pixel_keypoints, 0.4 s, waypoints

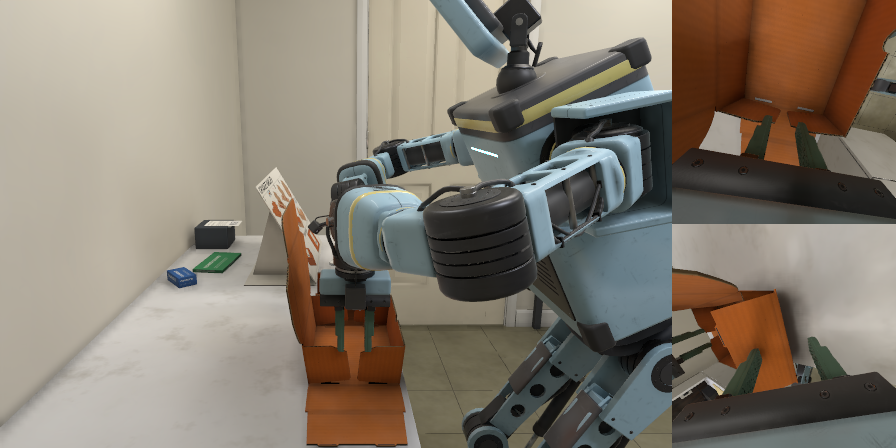R 30 124 1116, -1 93 -37, 1 37 93, 64. L 30 197 829, 0 97 23, 100 0 -2, 33. Base. Camera 1223, -1 -97 -23

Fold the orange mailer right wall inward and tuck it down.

R512518452513589451512603446 L518589504530690504505690504 B500500500
